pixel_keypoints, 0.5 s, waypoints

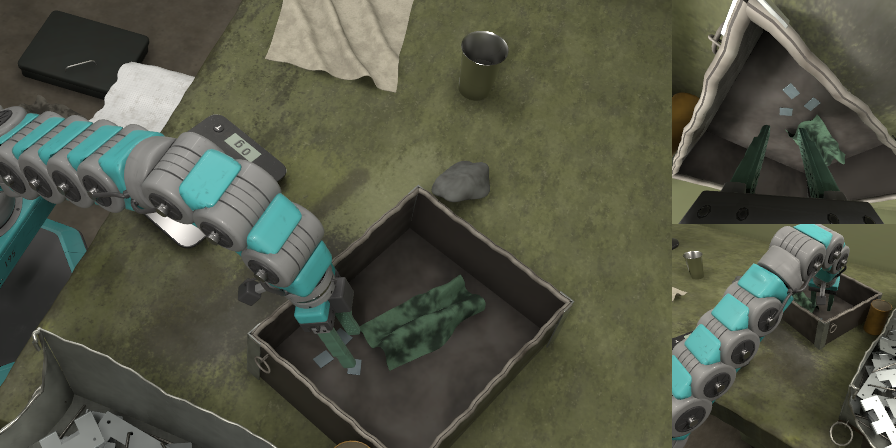R 18 161 1449, 35 59 73, 13 -80 59, 40. Camera 1341, 8 -58 -81

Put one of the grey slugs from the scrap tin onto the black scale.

R492637528513730531518677528
